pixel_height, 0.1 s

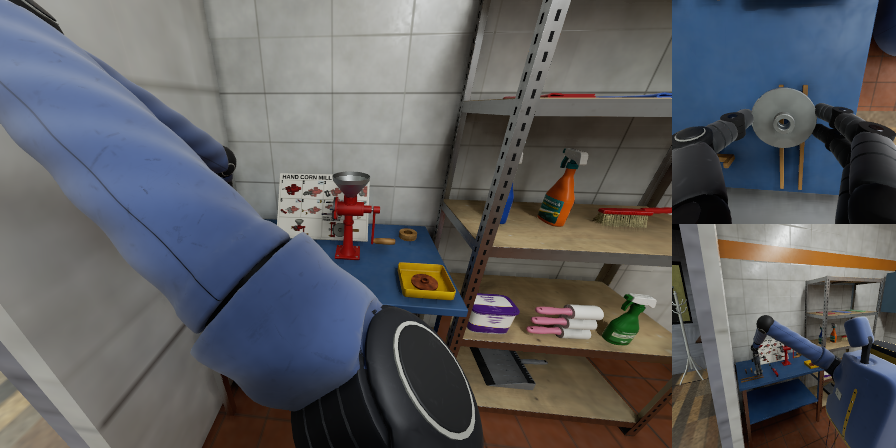R -336 485 756, 9 99 6, -16 8 -98, 78, tips 0 -51 177, 15 49 178, -15 50 178. Base. Head -75 25. Camera 552, 0 43 90, 100 0 0

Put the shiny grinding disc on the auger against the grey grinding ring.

R247248082513515483485t500516498i500487499m500487499 B500500500 E500500
